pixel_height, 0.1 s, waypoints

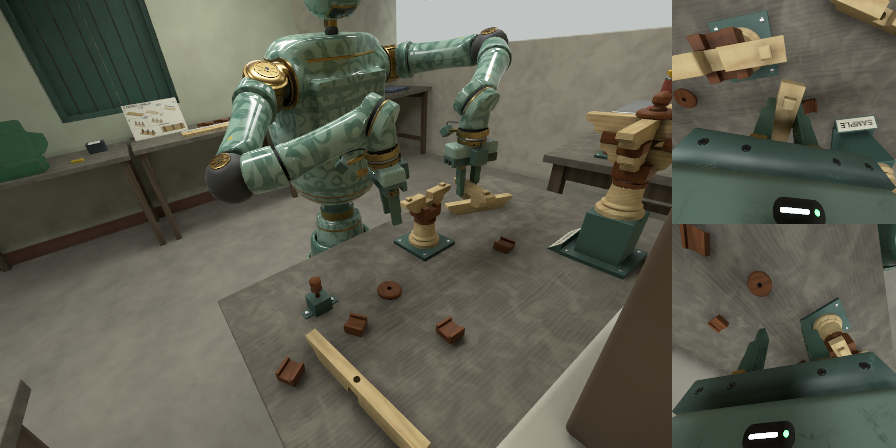R 87 327 595, 12 99 3, -19 -1 98, 46. L 292 343 710, 0 100 0, 98 0 20, 23. Base. Camera 510, -6 50 87, 99 11 0

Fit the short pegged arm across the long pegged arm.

R383221175499506502500 L455184179501490501477
